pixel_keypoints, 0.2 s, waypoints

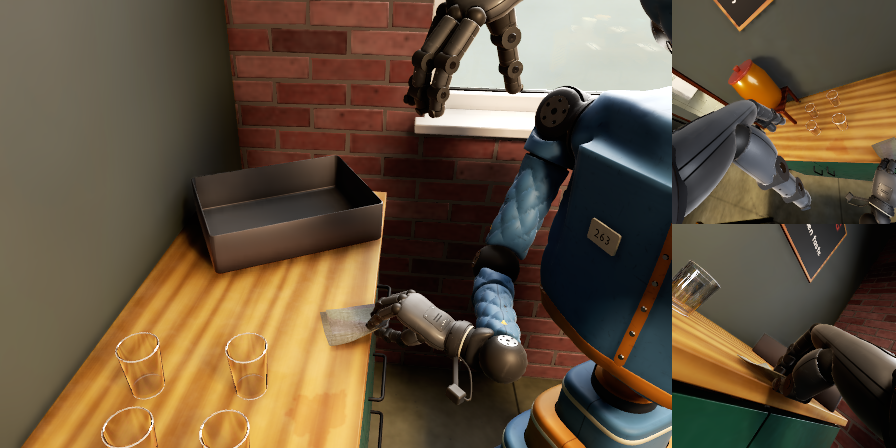R 74 181 920, -63 28 72, -50 -86 -10, 2, tips 17 34 124, 24 54 125, 6 52 125, -13 50 122. L 138 -141 540, 0 86 52, 92 -21 34, 96, tips 17 13 122, 29 -106 123, 6 -107 125, -18 -107 121. Camera 656, 0 -86 -52

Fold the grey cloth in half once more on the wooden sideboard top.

R594645497544662499540649499t501513496i499491496m500495498r501498499
